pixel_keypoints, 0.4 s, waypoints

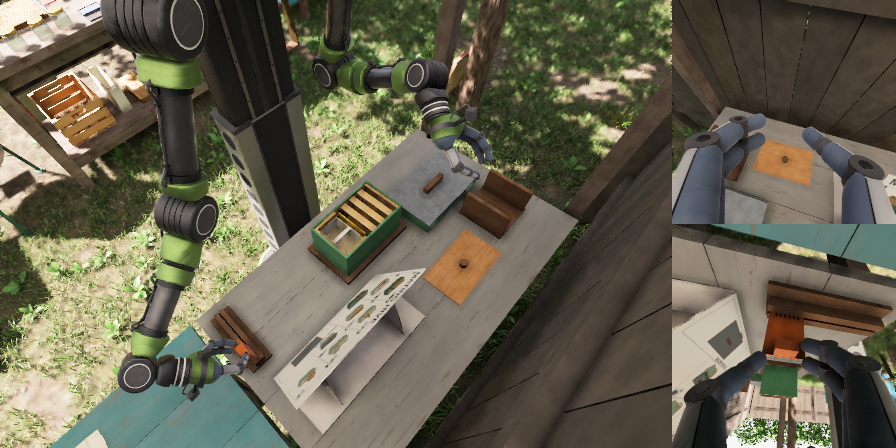R -255 329 965, 46 -1 89, -85 -32 43, 37, tips 0 -28 145, 12 27 147, -12 27 147. L 331 -137 874, 73 65 21, -53 73 -42, 39, tips 0 29 146, 12 -28 147, -12 -28 146. Base. Camera 1090, -6 -54 -84

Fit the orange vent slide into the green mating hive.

R367717519409699518395685515t500500500i500500500m500500500 L606356498637423502645399498t500500500i500500500m500500500 B500500500
